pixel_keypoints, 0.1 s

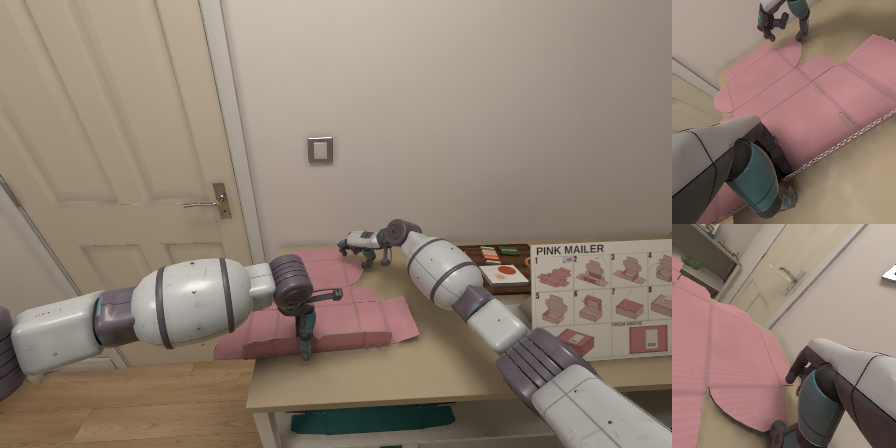R 66 130 989, -14 65 74, -82 -50 29, 40, tips 20 16 146, 22 99 146, 8 54 93. L -78 315 700, 3 99 16, 10 16 -98, 23, tips 22 -28 153, 30 -69 152, 6 -73 151. Base. Camera 1456, 0 -85 -52

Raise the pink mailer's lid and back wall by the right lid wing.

R521516494521552496510542493t505502499i500500500m500500500 L467621508469694498469678509t500498500i500493503m500494503 B500500500
